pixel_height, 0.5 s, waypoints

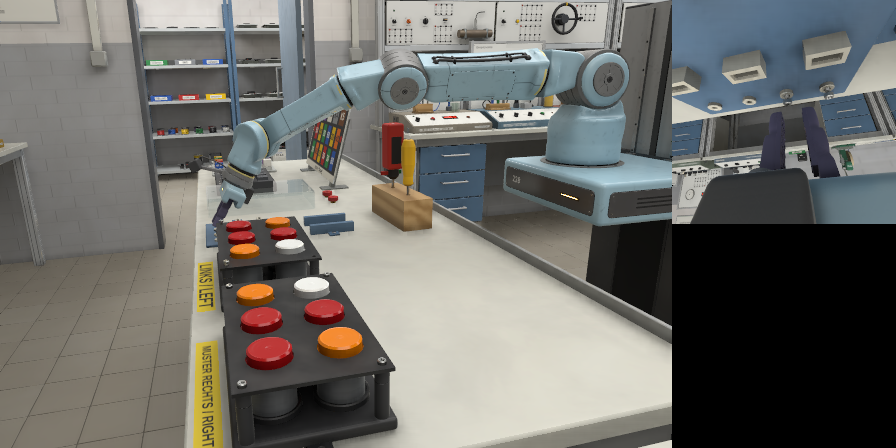R -268 293 1064, -49 86 -13, 27 1 -96, 18. Base. Camera 335, -1 28 96, 100 3 0

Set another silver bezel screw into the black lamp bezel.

R217223030 B500500500
